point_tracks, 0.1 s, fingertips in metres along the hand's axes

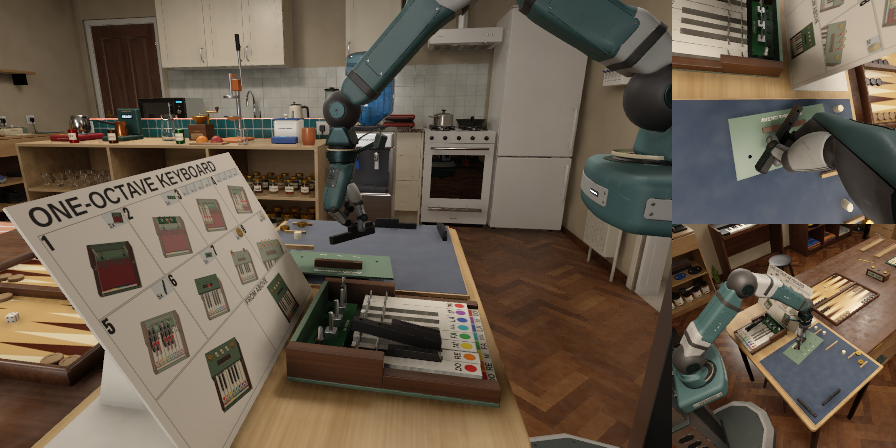R 49 -1 866, 51 67 54, -66 70 -25, 0, tips 45 61 110, 20 47 120, 6 40 64. Base. Camera 341, -1 -96 -28
0: (329.1, 181.6, 0.801)
1: (360.8, 219.1, 0.868)
2: (354.8, 225.6, 0.863)
3 thumb: (0.045, 0.061, 0.110)
4 index: (0.020, 0.047, 0.120)
5 middle: (0.006, 0.040, 0.064)
base: (0.000, 0.000, 0.000)

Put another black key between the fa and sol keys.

0: (332.3, 185.2, 0.765)
1: (368.6, 225.5, 0.822)
2: (361.6, 232.1, 0.819)
3 thumb: (0.042, 0.059, 0.111)
